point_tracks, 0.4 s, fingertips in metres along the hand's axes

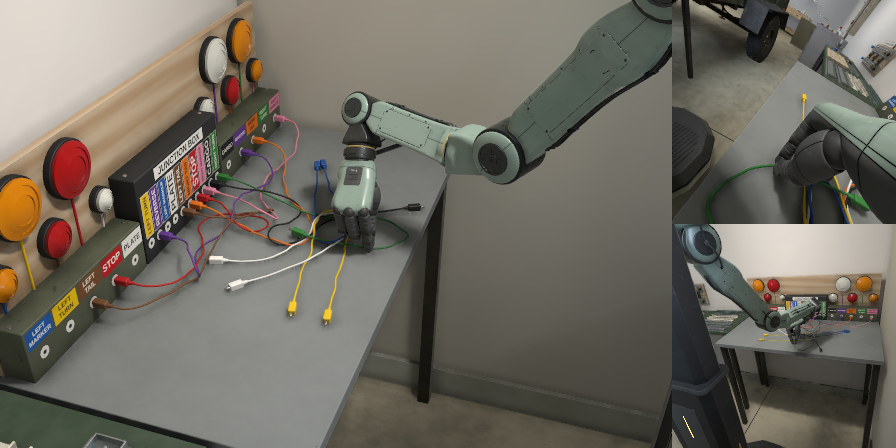R 64 36 1548, 14 86 49, -34 51 -79, 0, tips 20 49 149, 22 63 151, 8 52 77, -13 50 69. Base. Camera 880, -1 -84 -54
0: (359.3, 188.4, 1.490)
1: (368.5, 238.4, 1.556)
2: (365.4, 243.6, 1.540)
3 thumb: (0.020, 0.049, 0.149)
4 index: (0.022, 0.063, 0.151)
5 middle: (0.008, 0.052, 0.077)
6 ring: (-0.013, 0.050, 0.069)
base: (0.000, 0.000, 0.000)

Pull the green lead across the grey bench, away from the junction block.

0: (376.7, 189.8, 1.484)
1: (383.7, 240.1, 1.551)
2: (380.1, 245.2, 1.535)
3 thumb: (0.020, 0.056, 0.147)
4 index: (0.024, 0.057, 0.149)
5 middle: (0.008, 0.054, 0.075)
6 ring: (-0.013, 0.052, 0.068)
